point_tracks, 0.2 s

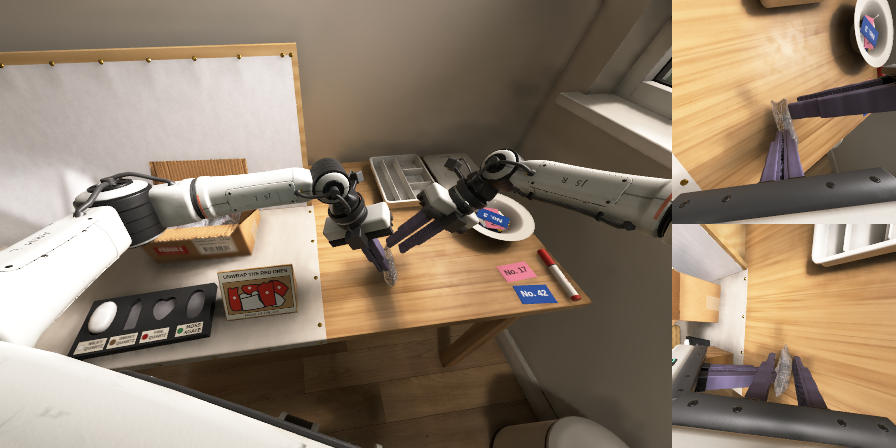R 148 48 595, -58 55 60, 81 36 46, 32. L 107 94 575, 46 64 61, 88 -22 -42, 1. Base. Head 15 48. Camera 531, 0 -67 -74
0: (438.6, 214.4, 0.523)
1: (389.0, 239.5, 0.583)
2: (404.2, 246.6, 0.607)
10: (361.0, 231.2, 0.502)
11: (385.9, 262.8, 0.571)
12: (377.0, 264.3, 0.580)
base: (0.000, 0.000, 0.000)
head: (0.261, 0.837)

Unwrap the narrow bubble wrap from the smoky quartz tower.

0: (439.2, 220.4, 0.531)
1: (388.5, 242.0, 0.589)
2: (401.6, 248.7, 0.614)
10: (361.1, 231.3, 0.502)
11: (386.0, 262.8, 0.571)
12: (377.2, 264.3, 0.580)
